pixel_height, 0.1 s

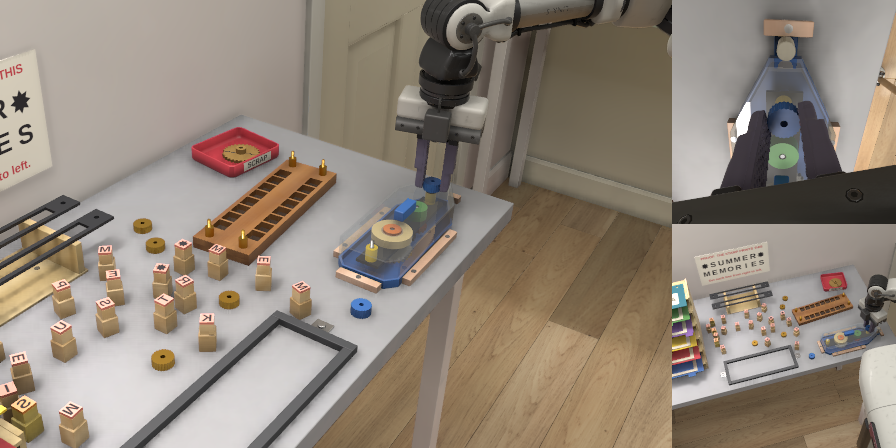R 160 544 993, 0 100 0, 96 0 -28, 23. Camera 602, 3 53 85, 100 -5 0

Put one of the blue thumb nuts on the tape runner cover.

R431179057500554500494
